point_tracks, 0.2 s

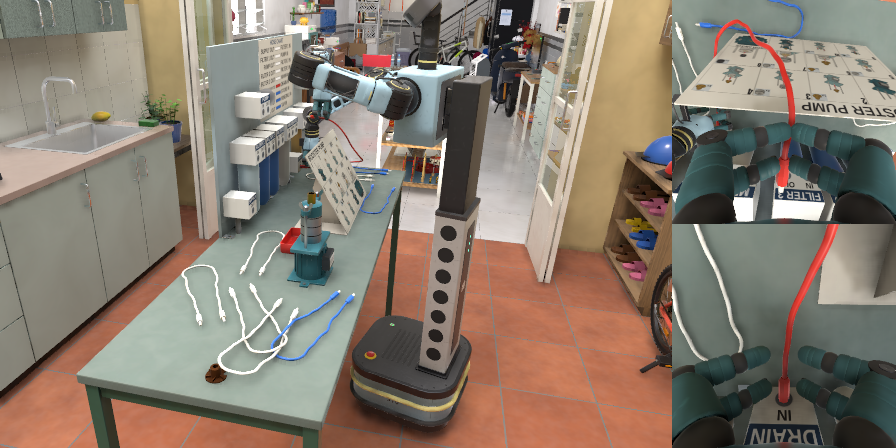R -102 -241 2162, -1 92 40, -18 39 -90, 23, tips 19 -19 109, 19 20 109, -19 20 109, -19 -20 109. L -51 -373 1856, -3 92 40, -13 39 -91, 0, tips 19 12 107, 19 -1 108, -19 -10 107, -19 11 108. Base. Camera 722, 3 -92 -40
0: (311.0, 138.6, 2.115)
1: (312.3, 164.9, 2.182)
2: (310.0, 167.8, 2.143)
3: (0.019, -0.019, 0.109)
4: (0.019, 0.020, 0.109)
5: (-0.019, 0.020, 0.109)
6: (-0.019, -0.020, 0.109)
10: (321.9, 87.4, 1.809)
11: (320.7, 121.6, 1.847)
12: (321.6, 120.4, 1.865)
13: (0.019, 0.012, 0.107)
14: (0.019, -0.001, 0.108)
15: (-0.019, -0.010, 0.107)
16: (-0.019, 0.011, 0.108)
base: (0.000, 0.000, 0.000)

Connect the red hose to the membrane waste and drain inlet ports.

0: (315.5, 127.2, 2.094)
1: (316.9, 154.2, 2.160)
2: (314.7, 156.8, 2.122)
6: (-0.019, -0.019, 0.109)
10: (321.8, 87.4, 1.809)
11: (320.7, 121.6, 1.847)
12: (321.5, 120.4, 1.865)
13: (0.019, 0.001, 0.097)
14: (0.019, 0.016, 0.089)
15: (-0.019, 0.008, 0.091)
16: (-0.019, -0.008, 0.090)
